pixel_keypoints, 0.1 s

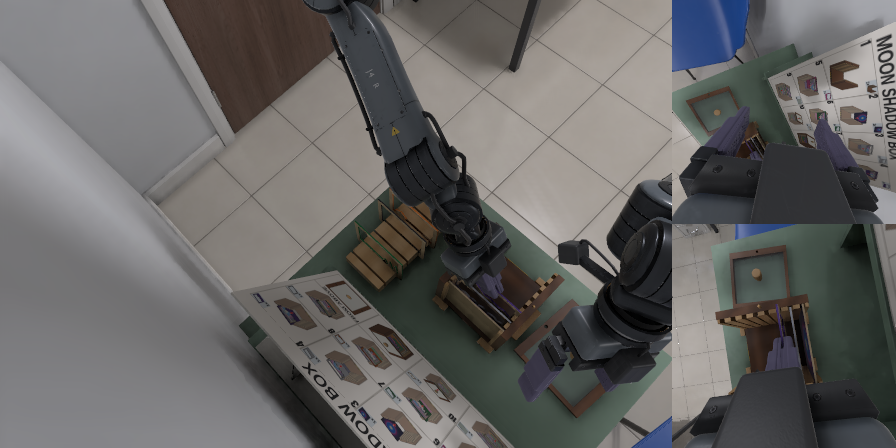R 257 104 913, 43 64 64, -73 66 -18, 2. L 271 182 642, -15 69 71, -97 4 -24, 94. Base. Camera 1039, -10 -36 -93

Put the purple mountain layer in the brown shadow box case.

R631530521655590519648601520 L783645500 B500500500
